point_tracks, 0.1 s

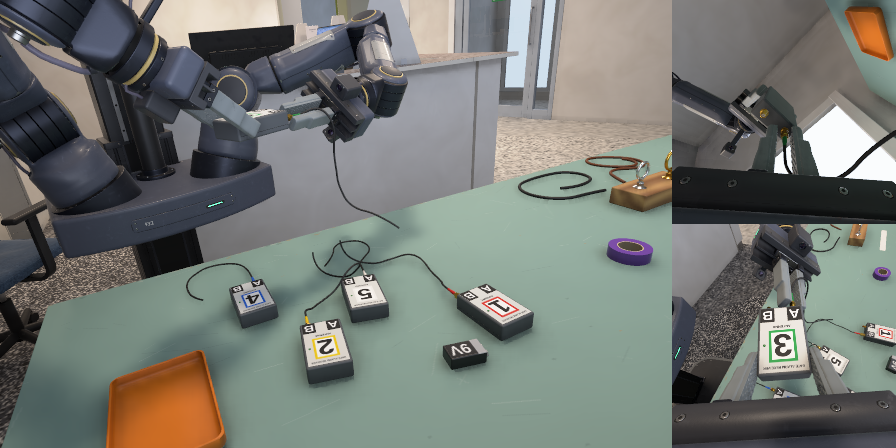R -132 -128 534, 55 33 76, 75 20 -63, 54. L -61 -152 586, -66 36 -66, 63 74 -22, 14. Camera 362, -9 -91 -40
0: (148.9, 65.3, 0.442)
1: (216.1, 121.9, 0.557)
2: (250.5, 125.0, 0.510)
10: (346.0, 101.0, 0.665)
11: (299.1, 123.7, 0.582)
12: (284.3, 107.0, 0.589)

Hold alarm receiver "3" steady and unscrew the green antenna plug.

0: (148.6, 65.3, 0.442)
1: (218.1, 122.0, 0.554)
2: (247.9, 124.7, 0.513)
10: (345.9, 100.9, 0.664)
11: (300.0, 118.6, 0.576)
12: (283.0, 112.2, 0.594)
